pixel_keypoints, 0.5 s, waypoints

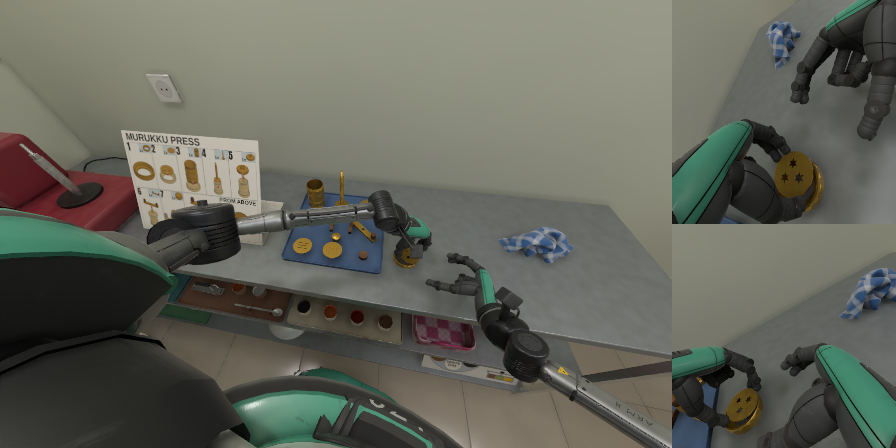R 267 116 559, -58 -16 80, 74 -52 43, 83, tips 15 -2 125, 24 96 125, 6 96 125, -10 40 66, -21 39 60. L 204 76 624, 3 65 76, -92 30 -23, 51, tips 15 -14 125, 23 -81 126, 6 -78 125, -10 -41 61, -21 -41 55. Base. Head 23 46. Camera 559, -3 -65 -76

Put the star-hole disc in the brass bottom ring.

R660596500593588497616549503t500500500i499500500m500500500r500500499l500500500 L579497505560544507576533502t500496500i500503500m500500500r500500500l500500500 B500500500
